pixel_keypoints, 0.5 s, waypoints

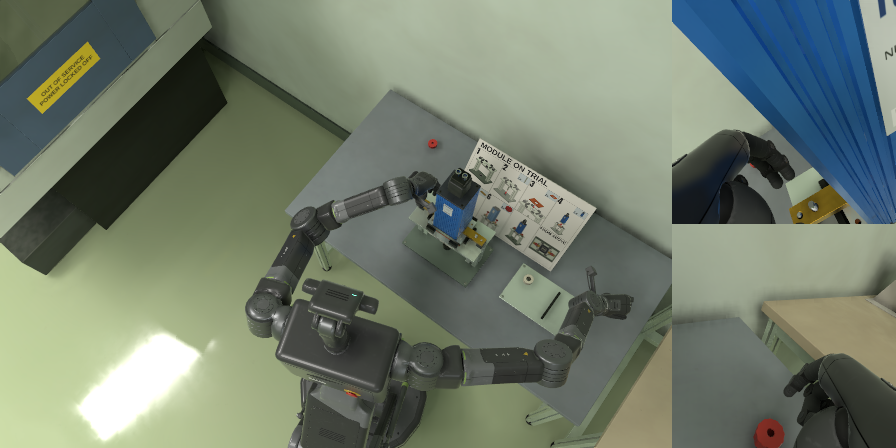R 887 243 1927, 28 9 96, 96 2 -29, 47, tips 15 4 125, 15 89 125, 6 43 74, -10 40 66, -21 39 59. L 284 -82 1881, 18 42 89, -62 75 -23, 40, tips 15 -19 124, 24 -74 126, 7 -74 126, -10 -40 66, -21 -39 60. Base. Camera 2026, -10 -37 -92

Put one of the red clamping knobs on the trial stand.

R783615503768613502787614503t500501500i500499500m500500500r500500499l500501499 L587432500585468500594451499t500500500i500500500m500500500r500500500l500500500 B500500500
